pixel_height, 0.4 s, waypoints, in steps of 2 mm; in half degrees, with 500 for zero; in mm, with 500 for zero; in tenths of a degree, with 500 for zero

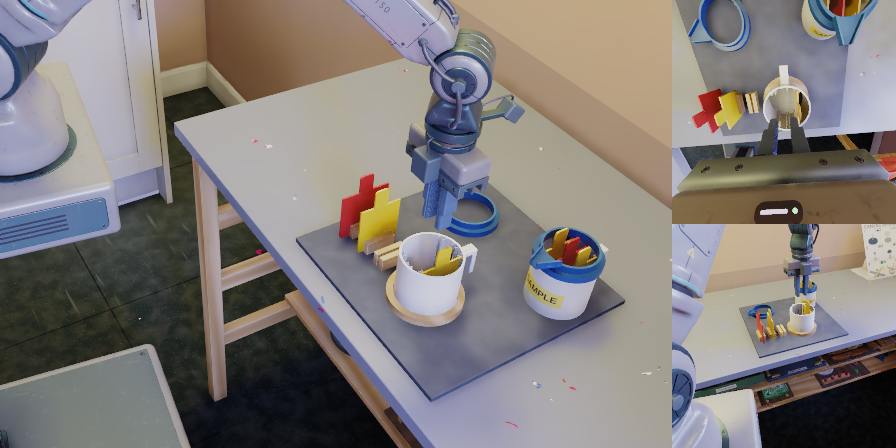R 175 704 830, 0 100 0, 53 0 -85, 17. Base. Camera 1687, 4 66 75, 100 -6 0

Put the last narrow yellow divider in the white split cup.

R386171488500499500508 B500500500
